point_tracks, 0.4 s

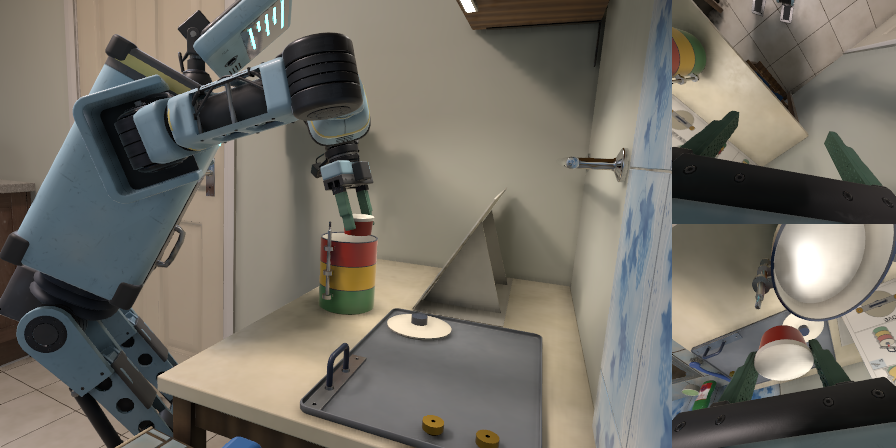R 46 -4 905, 24 97 -5, 57 -10 82, 62. L -5 -158 1296, -4 99 16, -22 -17 96, 110. Base. Camera 346, 4 -99 -16
0: (343.8, 163.2, 0.912)
1: (346.9, 223.2, 0.872)
2: (368.6, 219.4, 0.939)
10: (335.2, 124.9, 1.277)
11: (328.6, 166.7, 1.358)
12: (338.6, 168.9, 1.233)
base: (0.000, 0.000, 0.000)

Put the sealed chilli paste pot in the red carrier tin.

0: (338.4, 152.5, 0.985)
1: (341.2, 207.3, 0.947)
2: (361.2, 204.8, 1.013)
10: (335.0, 125.0, 1.277)
11: (328.5, 166.9, 1.359)
12: (338.4, 169.1, 1.234)
